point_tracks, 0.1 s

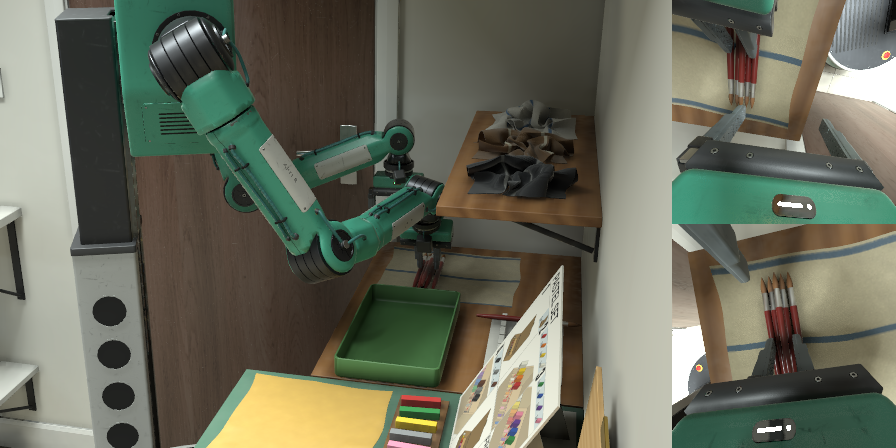R 208 86 2030, 11 71 70, 97 7 -23, 26. L 146 -1 2104, 2 94 35, -97 -6 22, 110. Base. Camera 1629, -1 -94 -35
0: (425.2, 223.5, 1.946)
1: (417.2, 260.3, 2.036)
2: (437.6, 262.0, 2.025)
10: (397.8, 173.4, 2.062)
11: (370.2, 221.0, 2.118)
12: (425.4, 224.4, 2.089)
base: (0.000, 0.000, 0.000)

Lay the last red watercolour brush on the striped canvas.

0: (427.6, 218.7, 1.938)
1: (419.9, 255.9, 2.027)
2: (440.3, 257.8, 2.016)
10: (397.8, 173.5, 2.061)
11: (370.2, 221.0, 2.118)
12: (425.4, 224.4, 2.089)
